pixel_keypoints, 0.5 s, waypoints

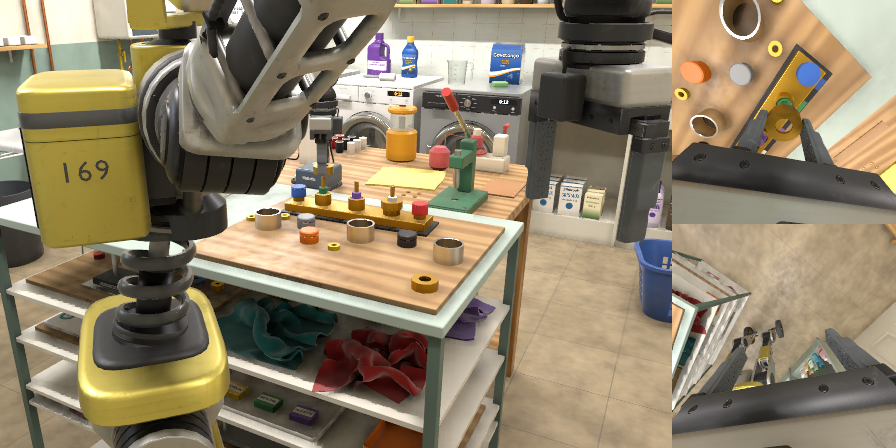R 213 -17 537, 0 94 34, 33 32 -89, 110. L -29 -131 1402, 1 94 34, 7 -34 94, 46. Base. Camera 482, 0 -94 -34

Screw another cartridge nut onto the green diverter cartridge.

R761259500 L486362510488434506485444513 B500500500
